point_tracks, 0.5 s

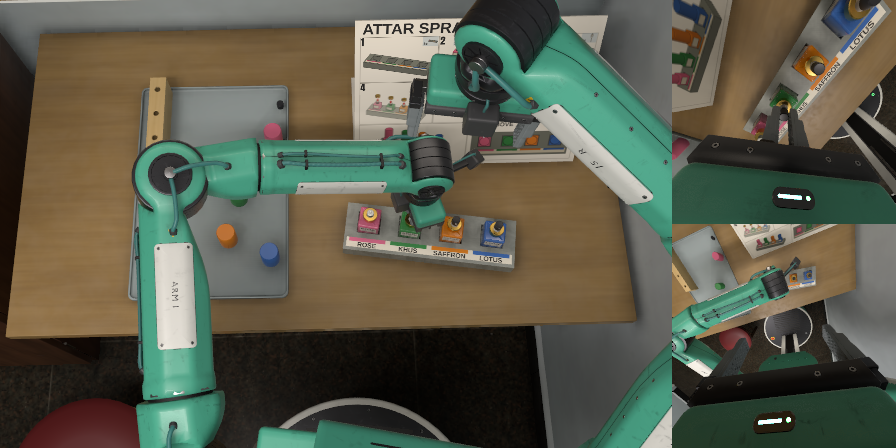R 149 -107 861, -1 31 95, 99 10 -3, 110. L 136 -18 1310, 0 32 95, 29 91 -31, 13. Base. Camera 1344, 0 -32 -95
0: (486.0, 76.5, 0.747)
1: (408.6, 123.2, 0.863)
2: (522.5, 134.7, 0.859)
10: (420.8, 187.2, 1.197)
11: (416.4, 221.2, 1.305)
12: (410.4, 204.1, 1.315)
base: (0.000, 0.000, 0.000)

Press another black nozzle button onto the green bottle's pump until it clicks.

0: (485.9, 76.6, 0.747)
1: (408.5, 123.3, 0.863)
2: (522.5, 134.8, 0.859)
10: (420.2, 188.7, 1.202)
11: (414.6, 219.0, 1.313)
12: (411.0, 208.6, 1.319)
